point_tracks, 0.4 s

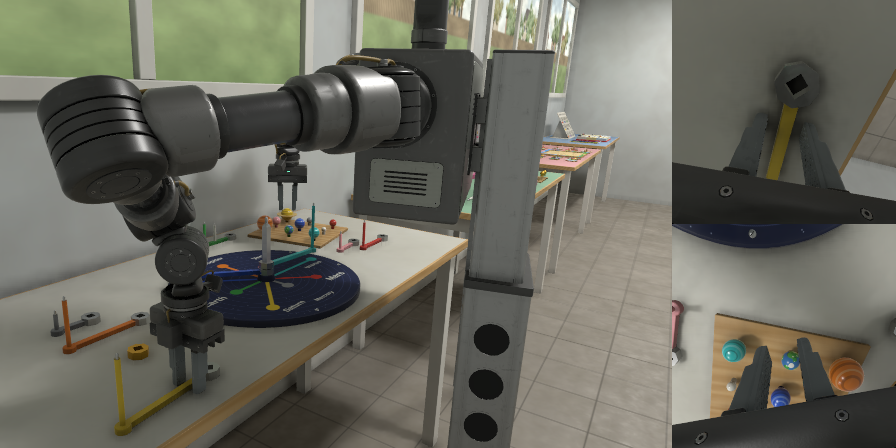R -142 -53 1514, -3 97 26, -100 -2 -6, 26. L -231 246 813, -3 96 26, 87 16 -47, 32. Base. Camera 469, 3 -96 -26
0: (286.8, 164.2, 1.483)
1: (294.4, 205.0, 1.516)
2: (278.6, 204.7, 1.513)
10: (184.9, 308.8, 0.781)
11: (200.6, 384.1, 0.800)
12: (176.2, 374.2, 0.825)
base: (0.000, 0.000, 0.000)

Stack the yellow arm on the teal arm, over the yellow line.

0: (286.8, 164.2, 1.482)
1: (294.4, 205.0, 1.515)
2: (278.6, 204.7, 1.512)
10: (184.8, 308.2, 0.781)
11: (192.9, 380.4, 0.808)
12: (183.4, 376.5, 0.817)
